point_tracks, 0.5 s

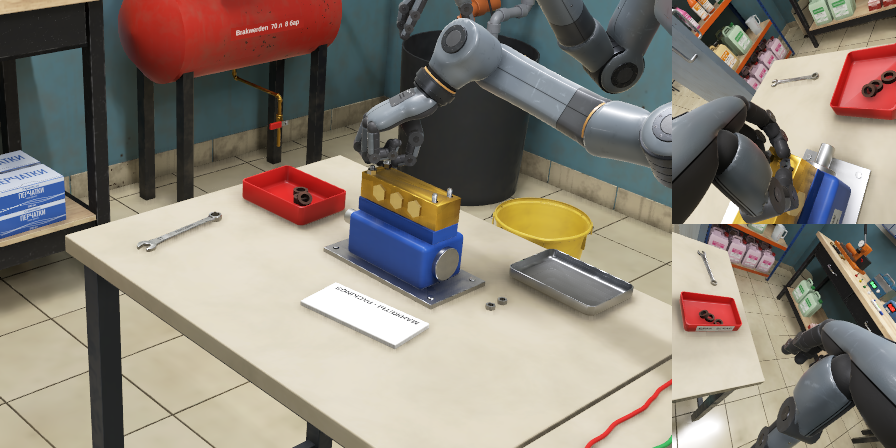R 179 -335 1959, -5 90 43, -100 -6 0, 96, tips 17 -13 122, 29 106 123, 6 107 125, -18 107 121. L 76 -86 1701, -4 90 44, 100 0 9, 2, tips 17 -32 108, 25 -58 109, 6 -43 75, -13 -40 67. Base. Camera 787, 5 -90 -43
0: (444.0, -37.1, 1.908)
1: (470.6, 33.6, 1.959)
2: (404.3, 29.6, 1.959)
3: (0.017, -0.013, 0.122)
4: (0.029, 0.106, 0.123)
5: (0.006, 0.107, 0.125)
6: (-0.018, 0.107, 0.121)
10: (390.1, 91.2, 1.649)
11: (392.4, 166.3, 1.702)
12: (377.8, 166.2, 1.700)
13: (0.017, -0.032, 0.108)
14: (0.025, -0.058, 0.109)
15: (0.006, -0.043, 0.075)
16: (-0.013, -0.040, 0.067)
base: (0.000, 0.000, 0.000)

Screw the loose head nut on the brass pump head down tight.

0: (443.6, -36.9, 1.908)
1: (470.2, 33.8, 1.959)
2: (404.0, 29.8, 1.960)
10: (389.7, 90.7, 1.652)
11: (391.1, 166.5, 1.702)
12: (378.0, 165.3, 1.704)
13: (0.018, -0.035, 0.106)
14: (0.025, -0.052, 0.107)
15: (0.006, -0.043, 0.072)
16: (-0.013, -0.040, 0.065)
